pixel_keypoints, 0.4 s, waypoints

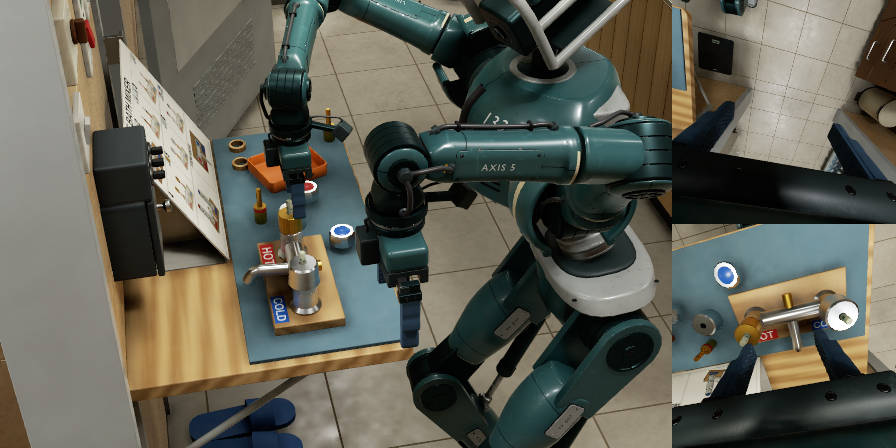R -68 -43 1875, 4 81 59, 18 58 -80, 68. L 73 95 1331, 4 81 59, 19 58 -80, 110. Base. Camera 1263, -4 -80 -59

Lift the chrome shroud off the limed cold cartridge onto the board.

R461436470461505472469551470 L559497500 B500500500
